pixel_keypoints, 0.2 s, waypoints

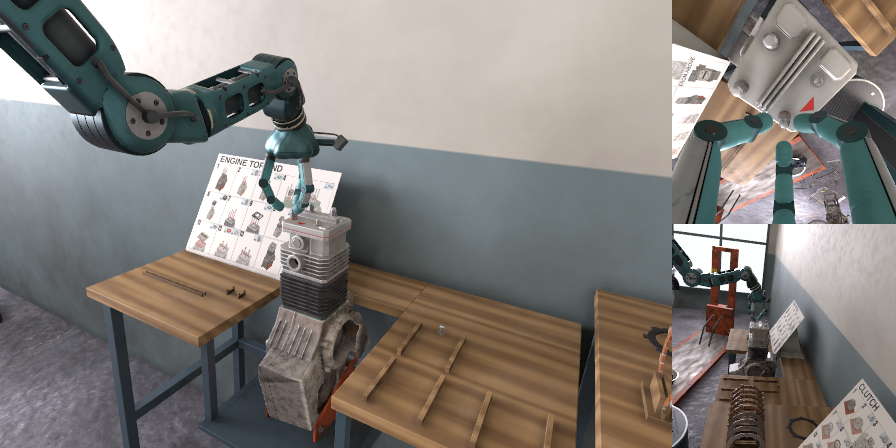R -86 -39 826, -4 95 31, -37 27 -89, 26, tips 0 -22 152, 17 10 151, -19 11 151. Base. Camera 485, 4 -95 -32

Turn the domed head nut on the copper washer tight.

R458359488462451486452457494t500500501i502501501m500500501 B500500500
